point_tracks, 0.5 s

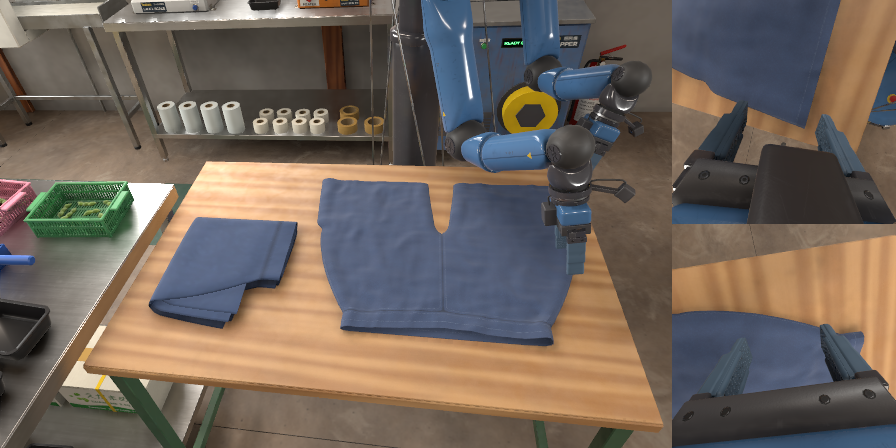R 451 59 919, 22 86 46, -16 50 -85, 79. L 566 -132 1134, -33 81 48, 10 -48 87, 81. Base. Camera 786, -8 -74 -67
0: (568.7, 199.0, 0.864)
1: (561.9, 240.1, 0.962)
2: (574.9, 268.5, 0.877)
10: (601.9, 121.7, 1.076)
11: (565.0, 160.1, 1.178)
12: (579.4, 176.1, 1.090)
base: (0.000, 0.000, 0.000)

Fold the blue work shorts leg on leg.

0: (574.5, 213.5, 0.842)
1: (557.4, 250.8, 0.948)
2: (567.6, 283.4, 0.868)
10: (601.3, 129.6, 1.076)
11: (564.0, 165.2, 1.181)
12: (576.9, 183.4, 1.099)
